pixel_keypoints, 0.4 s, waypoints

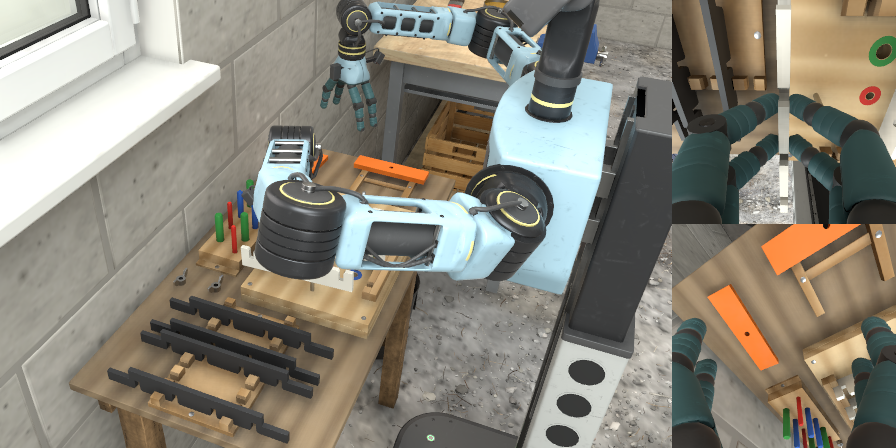R 28 -254 1528, -4 81 59, 62 48 -61, 112, tips 19 -66 131, 19 66 131, -19 66 131, -19 -66 131. L -69 63 1163, -1 82 57, 36 -53 77, 2, tips 18 9 131, 19 -9 131, -19 -9 131, -19 9 130. Base. Camera 836, 4 -81 -59

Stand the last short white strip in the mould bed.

R514257500493316500530349500t500500500i500500500m500500500r500500500 L485450560488528555484536559t500486493i500523487m500522489r500481490 B500500500
